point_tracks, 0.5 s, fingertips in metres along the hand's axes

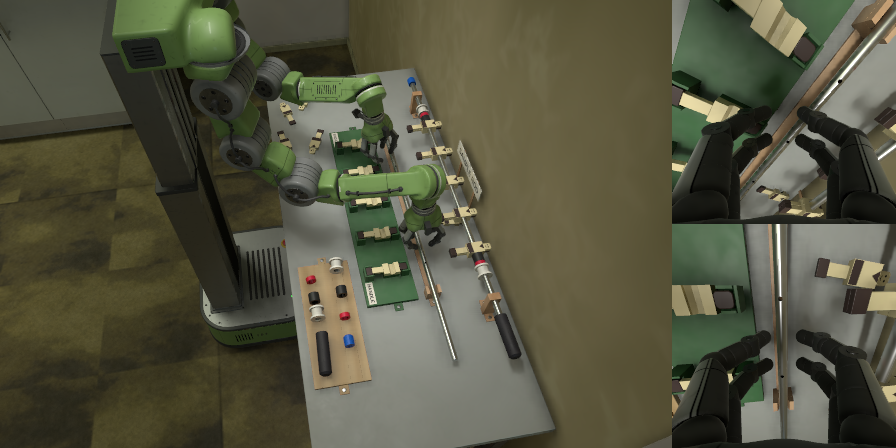R 233 40 1382, 11 55 83, 98 -20 1, 27, tips 18 -22 146, 18 21 147, -18 22 146, -18 -21 146. L 139 -221 1558, 20 53 82, 72 -65 24, 27, tips 19 22 147, 18 -22 147, -18 -21 147, -18 22 146. Base. Camera 1231, -1 -57 -82
0: (422.1, 212.9, 1.282)
1: (412.0, 239.6, 1.381)
2: (428.9, 236.1, 1.382)
3 thumb: (0.018, -0.022, 0.146)
4 index: (0.018, 0.021, 0.147)
5 middle: (-0.018, 0.022, 0.146)
6 ring: (-0.018, -0.021, 0.146)
10: (374.9, 124.2, 1.459)
11: (385.6, 146.4, 1.564)
12: (374.9, 155.9, 1.552)
13 thumb: (0.019, 0.022, 0.147)
14 index: (0.018, -0.022, 0.147)
15 middle: (-0.018, -0.021, 0.147)
16 ring: (-0.018, 0.022, 0.146)
base: (0.000, 0.000, 0.000)

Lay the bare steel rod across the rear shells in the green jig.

0: (422.3, 213.0, 1.283)
1: (412.1, 239.7, 1.382)
2: (429.3, 236.2, 1.383)
4 index: (0.018, 0.022, 0.146)
6 ring: (-0.018, -0.022, 0.146)
10: (390.6, 118.1, 1.477)
11: (398.9, 144.2, 1.577)
12: (383.9, 147.5, 1.576)
13 thumb: (0.019, 0.021, 0.147)
14 index: (0.018, -0.021, 0.147)
16 ring: (-0.018, 0.022, 0.147)
